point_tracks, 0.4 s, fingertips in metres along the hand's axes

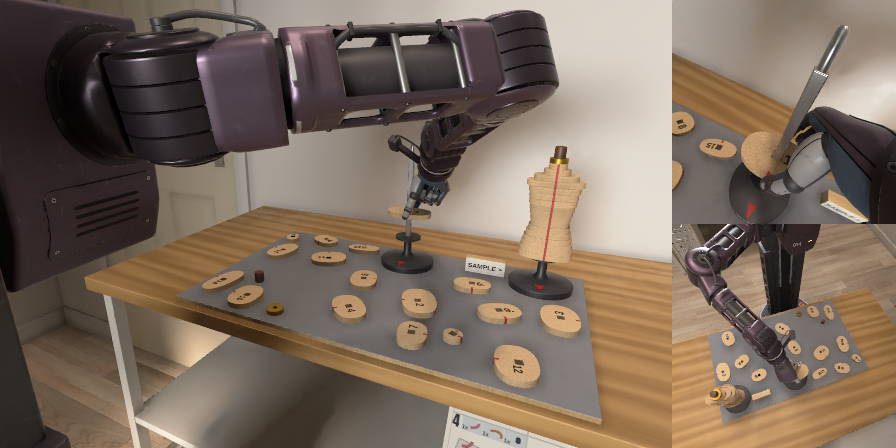R 155 -29 842, -33 83 46, 46 -28 84, 35, tips 13 6 105, 13 71 105, 5 38 53, -9 36 47, -18 35 43. Base. Camera 360, -1 -95 -31
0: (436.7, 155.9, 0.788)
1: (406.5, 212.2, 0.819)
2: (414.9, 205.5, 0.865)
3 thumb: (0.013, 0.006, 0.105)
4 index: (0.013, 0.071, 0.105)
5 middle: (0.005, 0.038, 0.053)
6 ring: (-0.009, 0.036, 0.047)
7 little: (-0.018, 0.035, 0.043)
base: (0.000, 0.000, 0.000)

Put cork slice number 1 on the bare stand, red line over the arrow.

0: (435.2, 177.5, 0.801)
1: (406.7, 231.1, 0.838)
2: (412.9, 225.4, 0.873)
3 thumb: (0.013, 0.008, 0.105)
4 index: (0.013, 0.069, 0.105)
